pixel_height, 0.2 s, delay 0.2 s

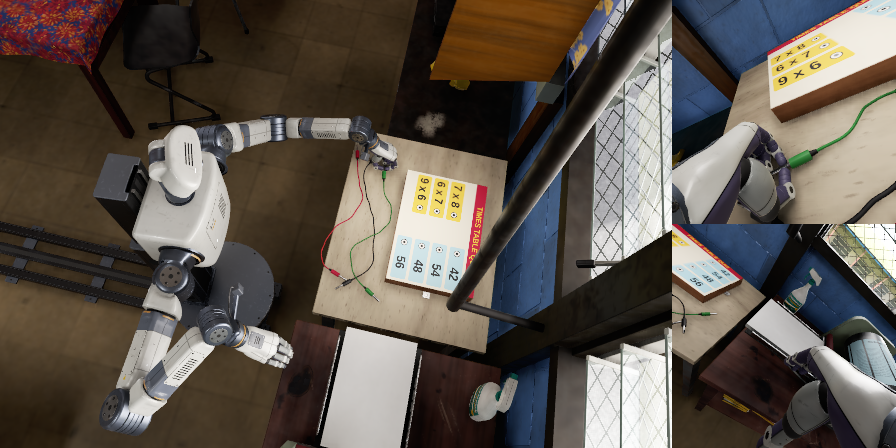R -143 1390 249, 0 100 0, 97 0 -24, 96, tips 15 -12 123, 21 106 124, 4 106 125, -13 107 122, -28 104 102. L 228 1685 953, 0 98 -18, -100 0 3, 0, tips 18 -36 106, 19 -55 108, 6 -45 64, -10 -42 58, -22 -41 53. Base. Camera 1682, 3 92 40, 100 -3 0

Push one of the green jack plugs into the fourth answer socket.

L383169000500500500508t500505500i499492499m500501506r500501505l500500501 B500500500
